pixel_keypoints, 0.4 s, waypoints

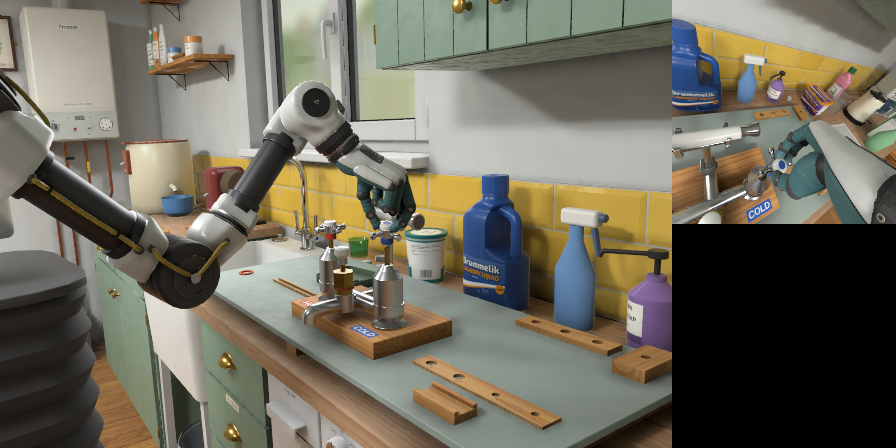R 82 -4 939, 10 91 40, 97 0 -23, 15, tips 15 32 124, 24 61 126, 6 62 125, -10 43 57, -22 41 51. Base. Camera 416, -4 -98 -18

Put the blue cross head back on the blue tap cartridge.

R537402508540505505552504509t502519494i498490497m500490496r500500500l500500501 B500500500
